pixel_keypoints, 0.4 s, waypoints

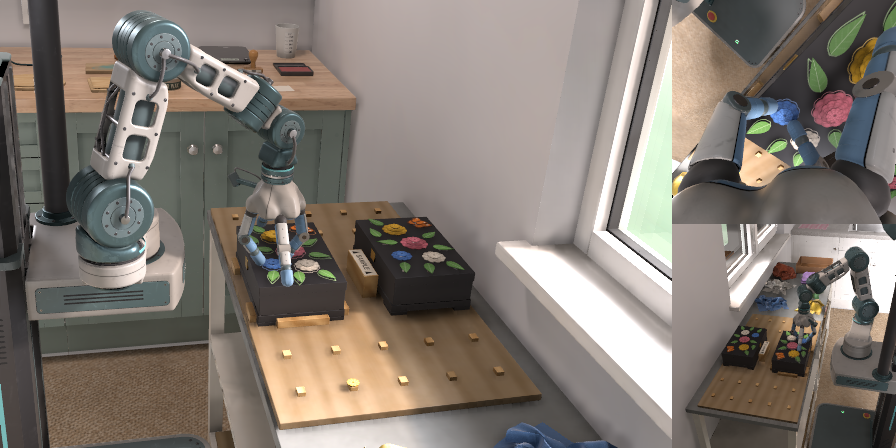R -120 61 1575, -7 91 42, 96 -5 27, 26, tips 0 -25 158, 124 0 138, 0 20 156, -124 0 138. Base. Camera 837, 7 -91 -42

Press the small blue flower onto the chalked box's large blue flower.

R440457498423543498449541499t500502500i499500500m500503501r500500500 B500500500
